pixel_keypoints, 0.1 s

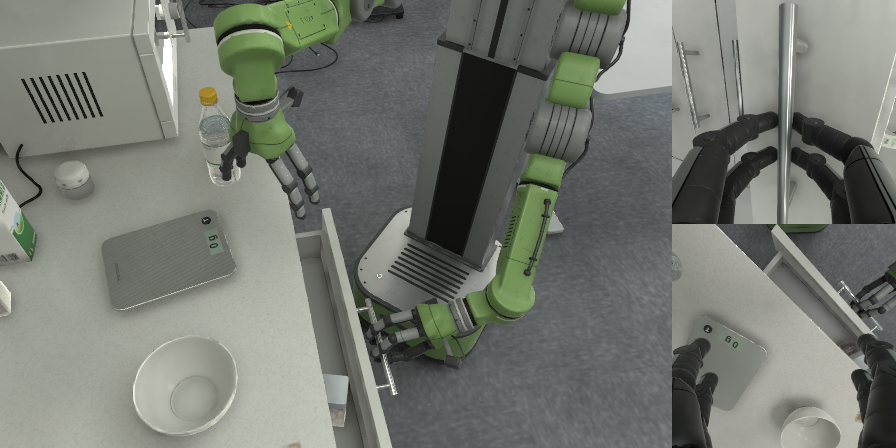R -106 -61 858, 0 64 77, 83 42 -36, 126, tips 18 -74 147, 18 74 147, -18 74 147, -18 -74 147. L 77 228 1011, -91 38 17, -37 -54 -75, 7, tips 18 11 147, 18 -12 147, -18 -12 147, -18 12 147. Camera 1721, 0 -64 -76

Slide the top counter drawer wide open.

R425353500398414500470469500 L600647500539677503541683497t500494500i500505500m500505500r500495500
